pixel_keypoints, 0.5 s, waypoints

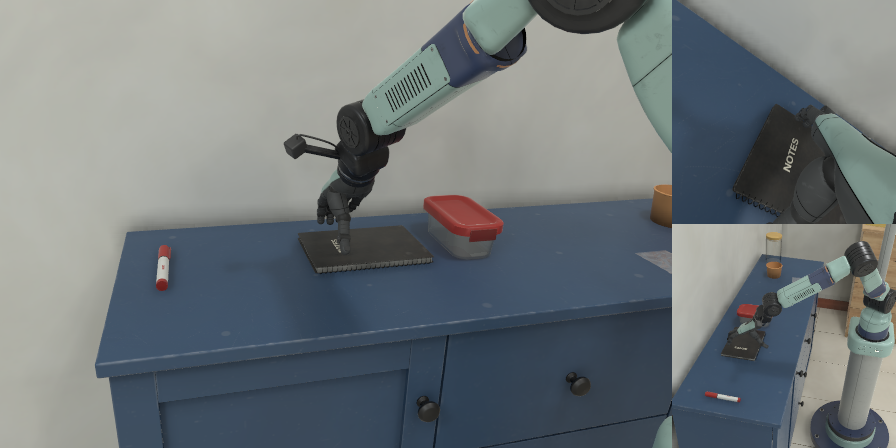R -5 28 919, -7 96 27, -22 -28 94, 96, tips 15 -37 106, 21 130 107, 4 130 108, -13 131 105, -31 125 83. Camera 406, 3 -93 -37

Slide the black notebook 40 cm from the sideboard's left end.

R522422554t500500501i500500500m500500500r500500500l500500499
